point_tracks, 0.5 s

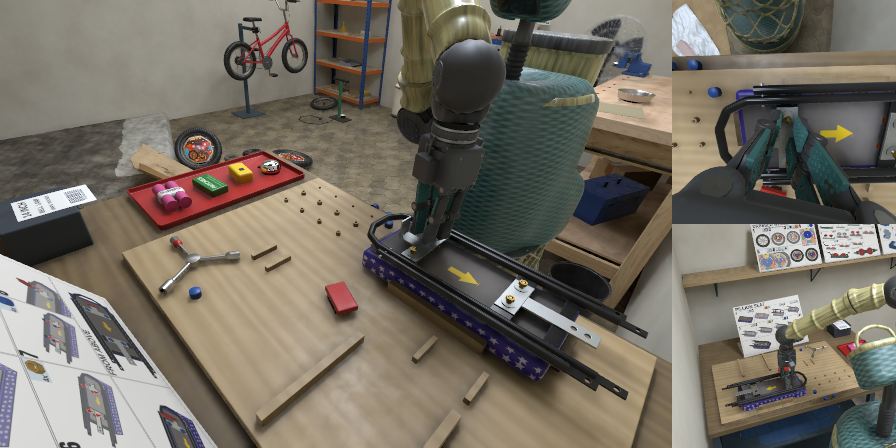R 157 4 575, -5 83 56, 44 52 -73, 17. Camera 415, 5 -83 -56
0: (447.0, 157.5, 0.507)
1: (423.5, 219.6, 0.588)
2: (437.9, 231.6, 0.561)

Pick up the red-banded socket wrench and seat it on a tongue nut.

0: (431.2, 125.7, 0.479)
1: (401.9, 192.2, 0.565)
2: (415.7, 208.1, 0.530)
